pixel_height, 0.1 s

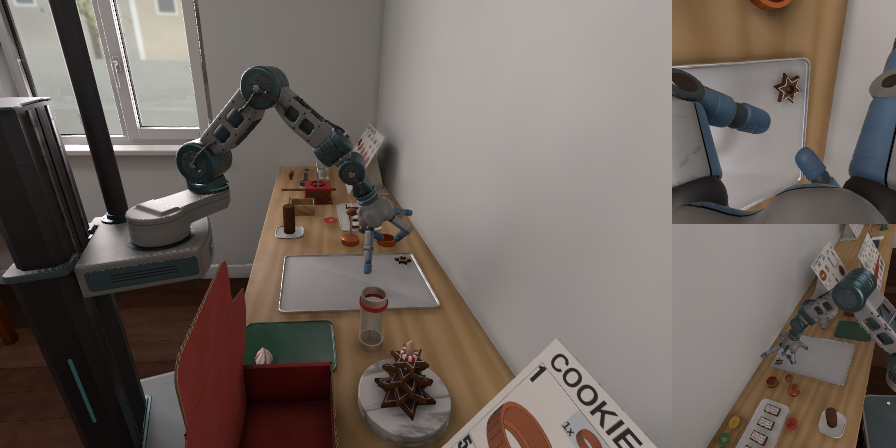R 171 465 886, 48 87 8, 68 -31 -66, 40, tips 0 -29 128, 125 0 138, 0 30 127, -124 0 138. Base. Camera 540, 1 42 91, 100 -2 0

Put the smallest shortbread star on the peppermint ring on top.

R393245059498499512501t500500499i500500500m500500500r500500500 B500500500
